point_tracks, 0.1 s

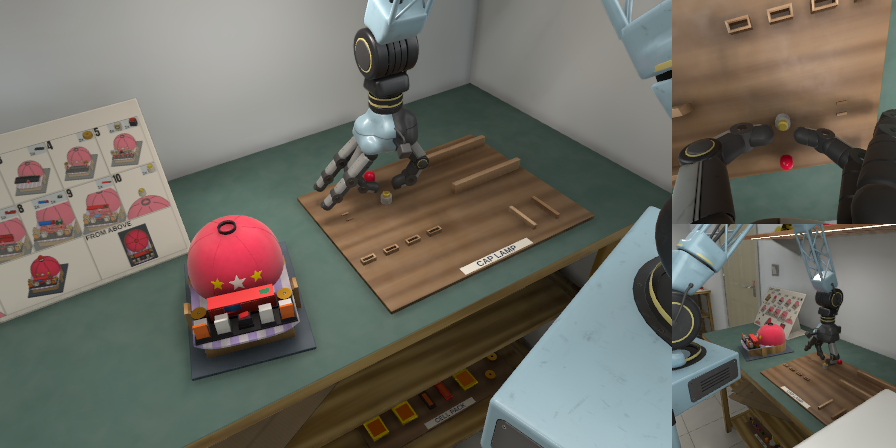R 97 -71 1030, 6 77 64, -97 19 -14, 24, tips 0 -25 158, 30 123 158, 0 22 160, -30 124 157. Camera 656, -6 -76 -64
0: (384.6, 133.3, 0.953)
1: (395.2, 184.8, 1.033)
2: (373.9, 188.9, 1.027)
3: (0.000, -0.025, 0.158)
4: (0.030, 0.123, 0.158)
5: (0.000, 0.022, 0.160)
6: (-0.030, 0.124, 0.157)

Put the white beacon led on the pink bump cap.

0: (384.6, 140.5, 0.963)
1: (395.0, 190.9, 1.043)
2: (373.9, 195.0, 1.037)
3: (0.000, -0.024, 0.158)
4: (0.030, 0.126, 0.156)
5: (0.000, 0.023, 0.160)
6: (-0.030, 0.125, 0.157)
